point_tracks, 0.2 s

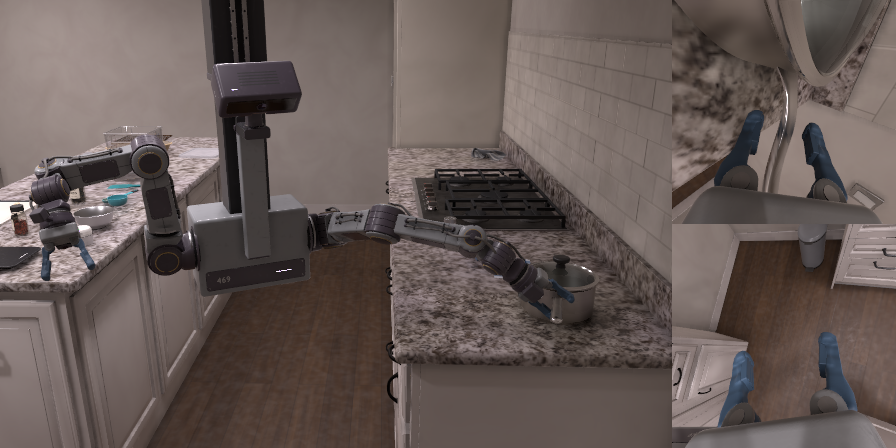R -551 93 1248, 33 91 -26, -92 24 -32, 72. L 507 184 1382, 80 60 9, 56 -68 -46, 44. Base. Camera 701, -2 -95 -32
0: (55.2, 215.5, 1.279)
1: (90.7, 262.5, 1.263)
2: (43.4, 274.3, 1.233)
10: (517.0, 272.7, 1.371)
11: (568.0, 295.0, 1.367)
12: (547.4, 312.5, 1.396)
base: (0.000, 0.000, 0.000)

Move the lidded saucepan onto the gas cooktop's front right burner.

0: (55.2, 215.5, 1.279)
1: (90.7, 262.5, 1.263)
2: (43.3, 274.3, 1.233)
10: (511.6, 275.0, 1.374)
11: (558.2, 300.2, 1.379)
12: (543.7, 311.0, 1.402)
